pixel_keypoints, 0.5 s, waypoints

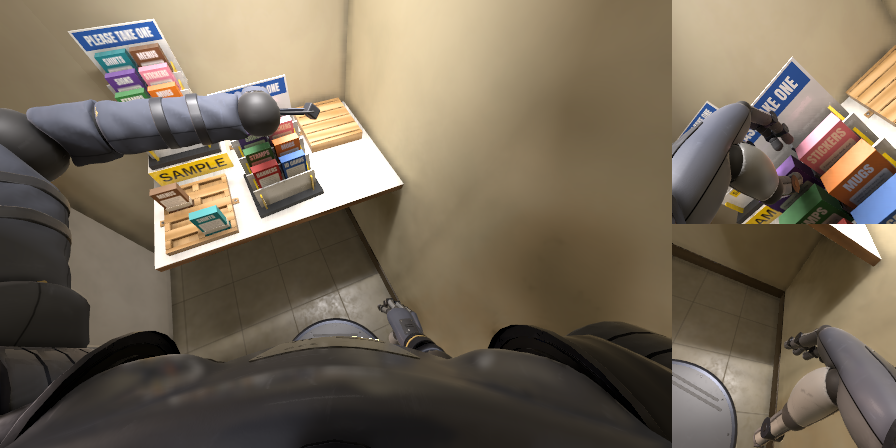R 141 290 623, -11 54 83, -9 -84 54, 96, tips 15 -12 123, 21 106 124, 4 106 125, -13 107 122, -28 104 102. L -189 -267 588, -24 14 96, 21 97 -9, 35, tips 15 -22 124, 24 -72 125, 6 -72 125, -10 -41 60, -22 -40 53. Base. Camera 1435, 0 -50 -87

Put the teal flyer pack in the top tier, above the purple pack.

R565642499i500500500r500500500 L404334453405388458410350461t500506500i500493500m500493500r500500504l501501506 B500500500
